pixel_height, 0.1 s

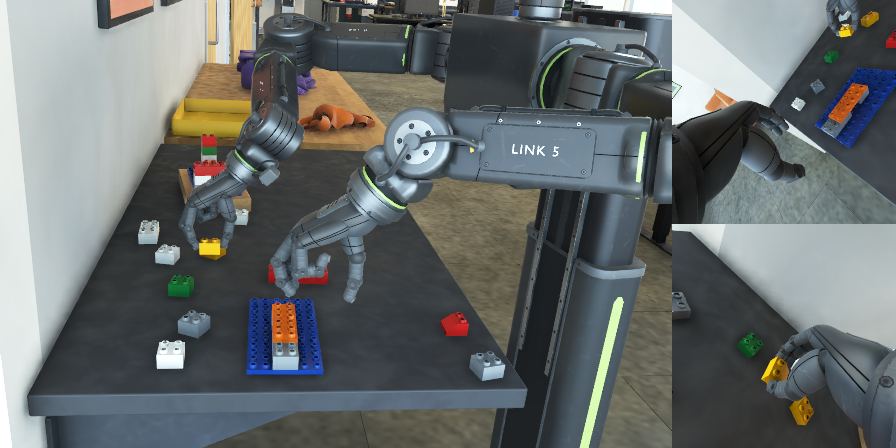R -173 398 963, 0 100 0, -99 0 -11, 28, tips 13 18 104, 20 58 105, 5 58 105, -8 36 47, -18 35 43. L 5 317 654, 0 100 0, 98 0 -20, 52, tips 13 -7 104, 20 -72 105, 6 -72 105, -8 -34 55, -18 -33 50. Base. Camera 465, 2 35 94, 100 -7 0

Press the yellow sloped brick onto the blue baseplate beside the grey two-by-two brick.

R208240067500500500484t501518496i499491498m500492498r500499500l501499501 L320288147500500500499t500500500i500500500m500500500r500500500l500500500 B473546500
